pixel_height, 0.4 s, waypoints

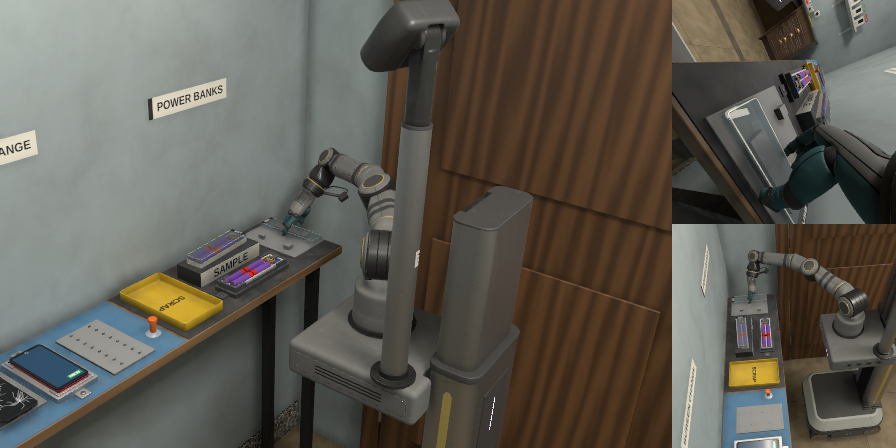R -79 933 1928, -29 94 20, -57 0 -82, 30, tips 12 11 105, 13 71 105, 5 37 63. Base. Camera 953, 2 43 90, 100 -5 0

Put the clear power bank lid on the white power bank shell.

R290223037500505500482t501516497i501482498m500500495 B500500500
